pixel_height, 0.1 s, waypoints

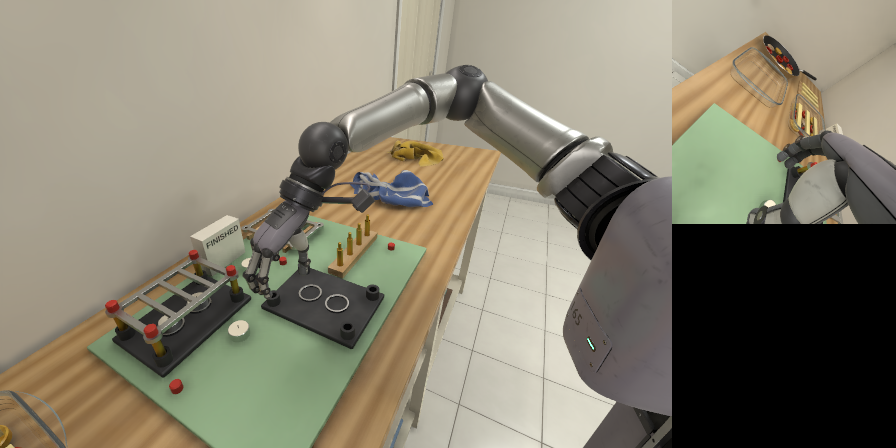R -85 318 373, 0 100 0, -75 0 -66, 56, tips 13 5 105, 20 72 105, 5 74 105, -9 34 56. Base. Camera 497, -1 51 86, 100 2 0

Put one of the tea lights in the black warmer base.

R260291140500498501494t500505500i500498500m500497500r500500500 B500500500
